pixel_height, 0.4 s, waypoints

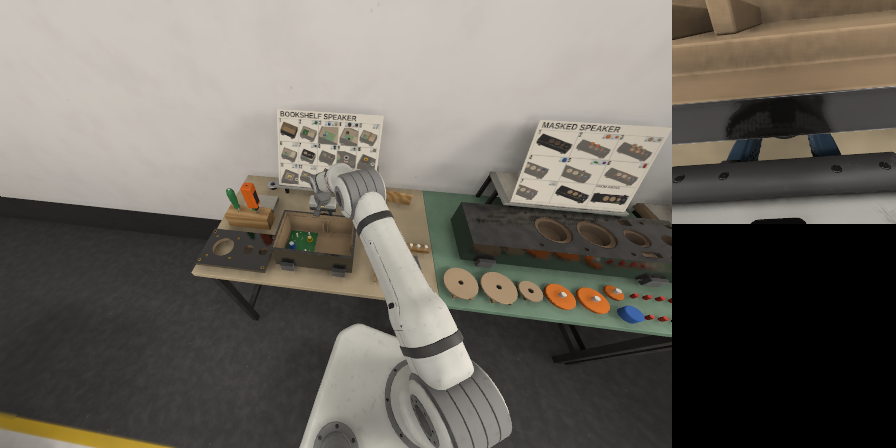R -52 783 667, 1 99 10, -99 0 13, 42. Base. Head 21 51. Camera 806, 0 78 62, 100 0 0

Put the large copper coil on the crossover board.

R320206091500496500490
